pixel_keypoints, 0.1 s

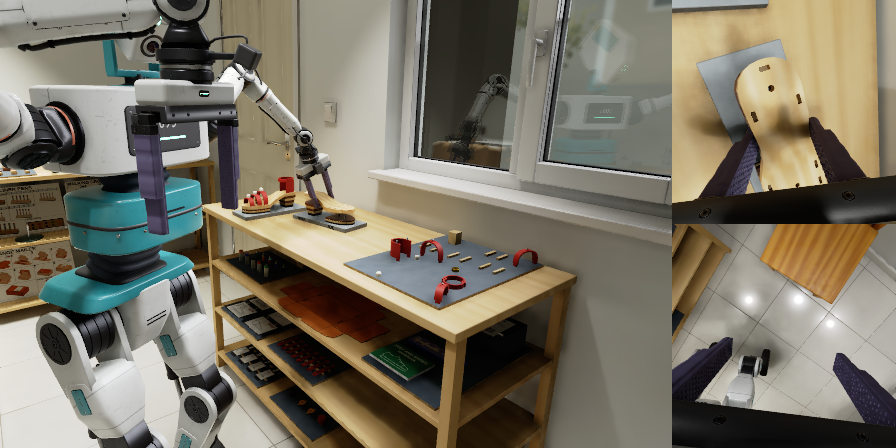R -185 -17 603, -1 96 28, -41 25 -88, 128. L -47 -91 1713, 27 84 47, 76 -49 44, 62. Base. Camera 472, 1 -96 -28

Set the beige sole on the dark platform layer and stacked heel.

R355343500 L478421500494457498479469501 B500500500
